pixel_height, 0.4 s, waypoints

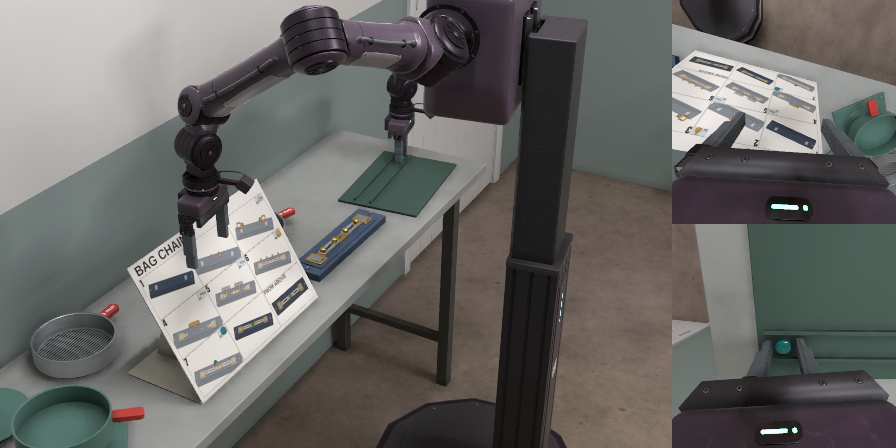R 162 1237 2528, 0 100 0, -33 0 -94, 34. L -258 971 1608, 0 100 0, -38 0 -93, 110. Base. Camera 1259, -1 50 87, 100 2 0

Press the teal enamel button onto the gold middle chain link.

R400154023500500500467 L207245289 B500500500
